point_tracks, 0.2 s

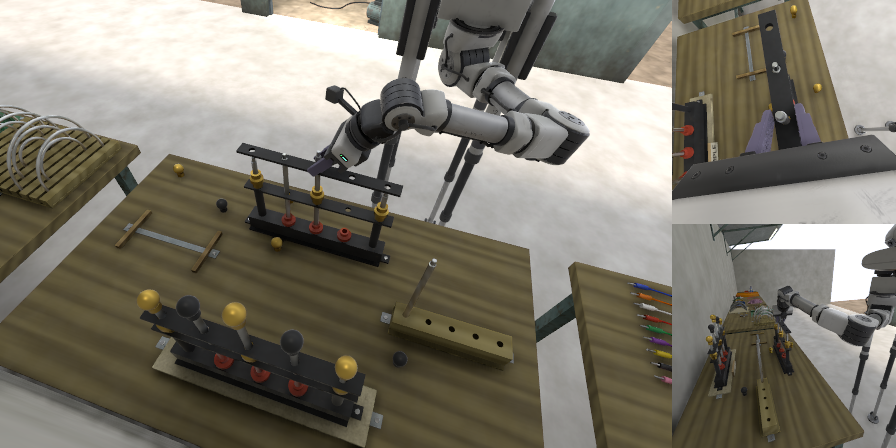R -39 -126 696, -66 31 69, 30 -73 61, 31. Base. Camera 1556, 5 -62 -78
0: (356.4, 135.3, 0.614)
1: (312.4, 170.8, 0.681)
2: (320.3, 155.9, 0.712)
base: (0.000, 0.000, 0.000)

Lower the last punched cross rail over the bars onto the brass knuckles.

0: (355.4, 142.7, 0.627)
1: (314.8, 172.1, 0.703)
2: (317.9, 166.3, 0.716)
